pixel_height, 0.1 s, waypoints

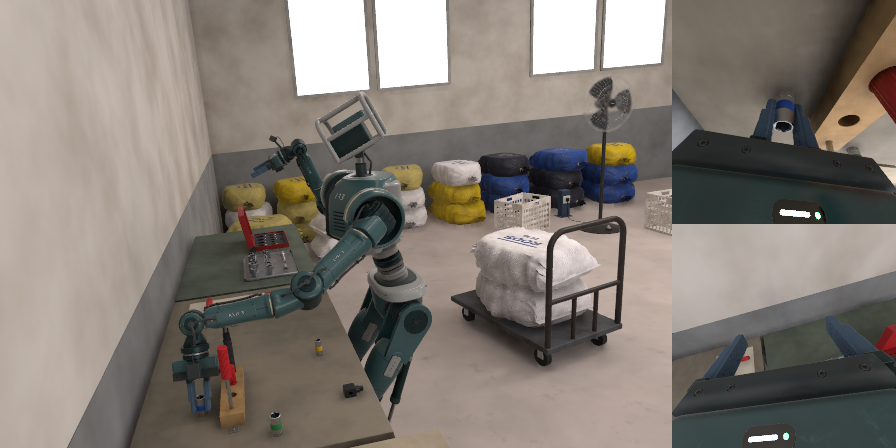R -363 284 2047, -92 40 -4, -6 -5 100, 110. L -402 721 1071, 4 95 -31, 99 -1 10, 23. Base. Camera 747, -2 25 97, 100 9 0

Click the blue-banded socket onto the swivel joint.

R255171463 L200405028500500500477 B501500500
